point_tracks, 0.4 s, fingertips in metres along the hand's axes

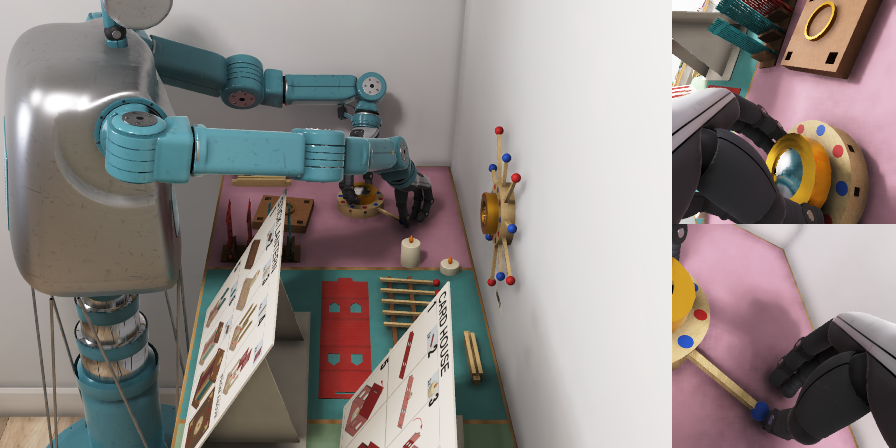R 160 -14 2026, -1 85 52, 69 -37 62, 21, tips 9 29 124, 21 65 125, 4 64 125. L 53 -72 2080, 21 89 40, 48 -45 75, 63, tips 15 -8 125, 21 -86 125, 4 -86 125. Base. Camera 1067, 1 -85 -52
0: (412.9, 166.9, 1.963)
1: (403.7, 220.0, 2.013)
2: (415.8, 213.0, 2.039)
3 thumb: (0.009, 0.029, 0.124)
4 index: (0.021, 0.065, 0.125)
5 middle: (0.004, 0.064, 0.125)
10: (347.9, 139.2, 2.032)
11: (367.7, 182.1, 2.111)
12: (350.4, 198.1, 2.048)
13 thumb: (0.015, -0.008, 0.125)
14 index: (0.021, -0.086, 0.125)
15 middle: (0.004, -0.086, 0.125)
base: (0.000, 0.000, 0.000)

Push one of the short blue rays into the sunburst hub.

0: (405.7, 163.7, 1.976)
1: (396.6, 216.4, 2.026)
2: (408.6, 209.6, 2.052)
3 thumb: (0.021, 0.030, 0.124)
10: (347.8, 143.2, 2.036)
11: (366.1, 186.9, 2.110)
12: (351.9, 200.3, 2.059)
13 thumb: (0.016, -0.030, 0.123)
14 index: (0.020, -0.072, 0.124)
15 middle: (0.004, -0.078, 0.124)
base: (0.000, 0.000, 0.001)
